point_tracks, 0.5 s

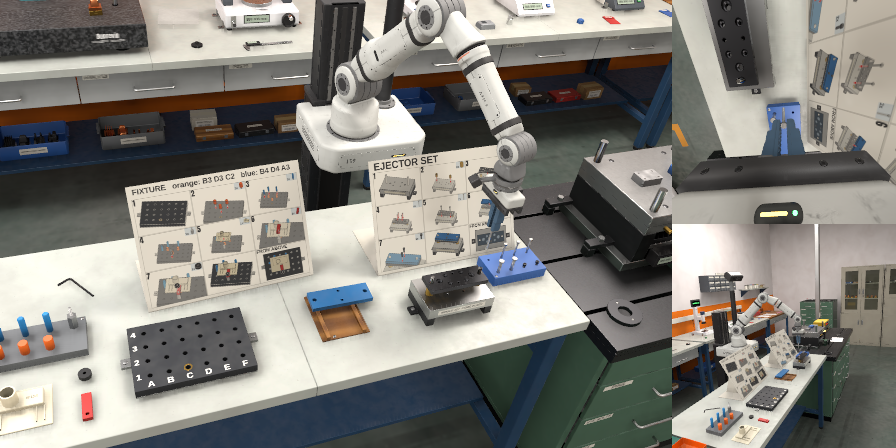R 397 1 1600, -8 77 63, -34 -62 71, 8. Base. Camera 1150, 8 -77 -63
0: (504.5, 184.8, 1.524)
1: (495.7, 226.9, 1.590)
2: (490.0, 220.0, 1.610)
base: (0.000, 0.000, 0.000)

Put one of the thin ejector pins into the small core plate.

0: (480.3, 200.5, 1.439)
1: (471.0, 243.3, 1.507)
2: (466.9, 237.9, 1.522)
base: (0.000, 0.000, 0.001)
